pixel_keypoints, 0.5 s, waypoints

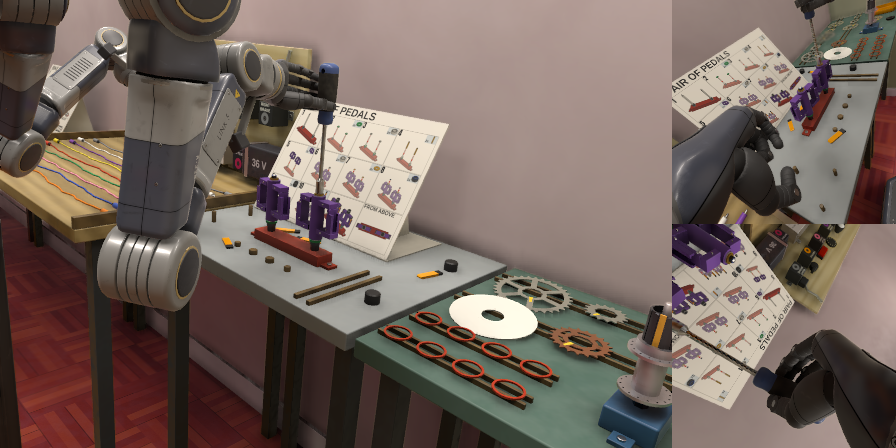R -24 -209 971, 85 10 51, -47 -26 84, 23, tips 16 26 124, 20 62 125, 5 65 125, -12 66 121, -27 62 108. L -335 -176 1157, 12 99 1, -99 12 -1, 14, tips 18 -27 106, 17 -67 108, 6 -44 74, -10 -40 66, -21 -39 60. Base. Camera 390, 9 -95 -30

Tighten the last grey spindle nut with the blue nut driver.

R420296511488320505483318494t501540482i500480492m499488495r501496499l500500500 L332287500i501500500m500500500r500500500l500500500 B500500500
